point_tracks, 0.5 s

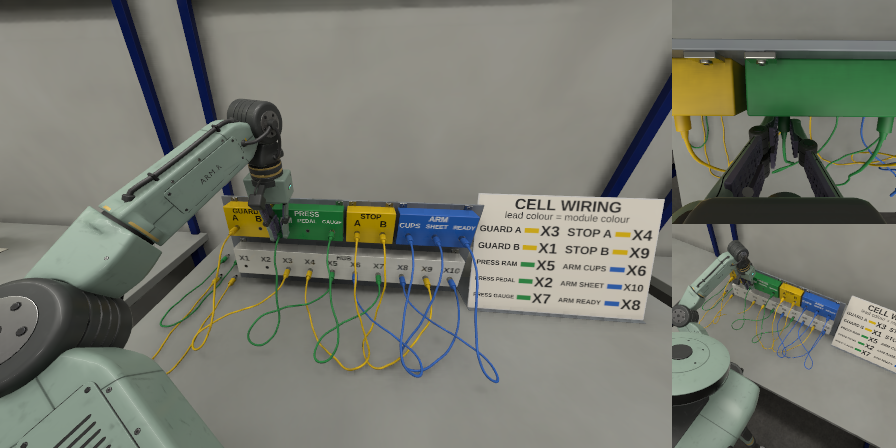R -136 15 541, 2 79 62, 100 4 -8, 14. Base. Camera 481, 0 -89 -46
0: (269.0, 185.1, 0.467)
1: (272.1, 228.9, 0.543)
2: (285.7, 229.6, 0.540)
base: (0.000, 0.000, 0.000)

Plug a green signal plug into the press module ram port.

0: (268.9, 185.8, 0.467)
1: (268.9, 229.1, 0.544)
2: (289.0, 230.1, 0.540)
